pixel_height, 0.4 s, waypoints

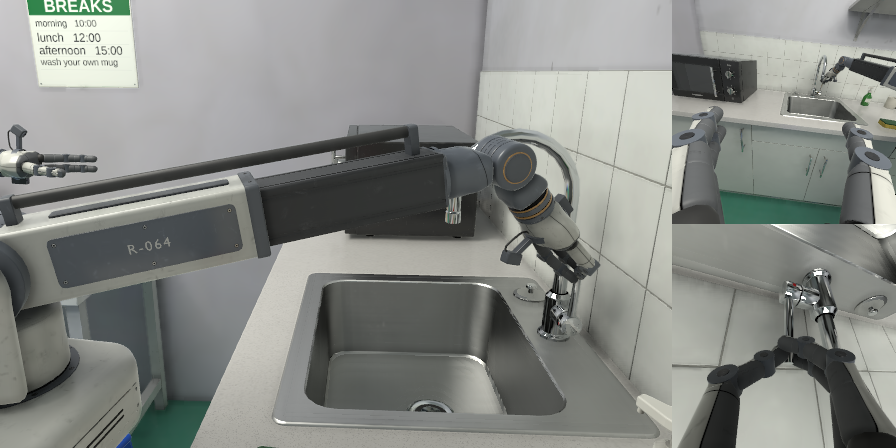R 379 298 762, 62 74 24, -36 -1 93, 0, tips 0 -4 139, 12 2 141, -12 14 145. L -558 202 1112, 100 7 2, 2 -5 -100, 126, tips 0 75 145, 12 -74 147, -12 -74 147. Camera 617, 0 28 96, 100 -1 0

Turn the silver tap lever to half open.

R574275311499500491500t500516491i500493496m500478490 L076167414500500500500
